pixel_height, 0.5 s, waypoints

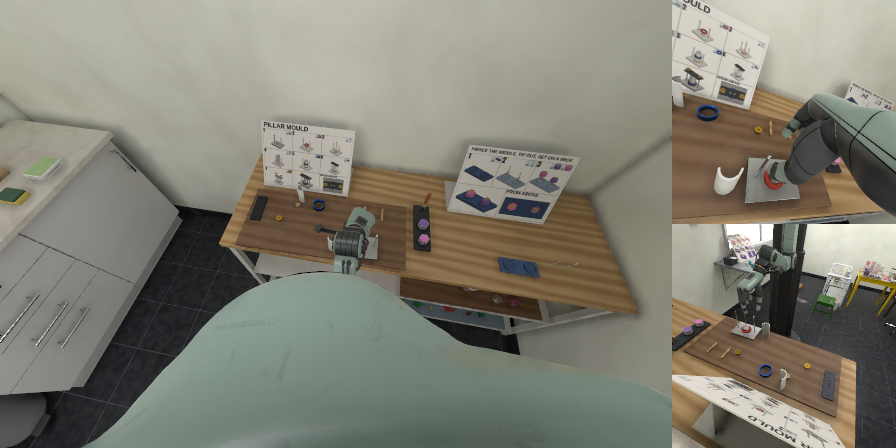R 60 766 446, -8 97 23, 51 -16 85, 33, tips 20 20 149, 19 92 150, 8 52 89, -13 48 80. Camera 943, 0 86 52, 100 0 0

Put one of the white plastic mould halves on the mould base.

R343228176502567514501t500500500i500500500m500500500r500500500
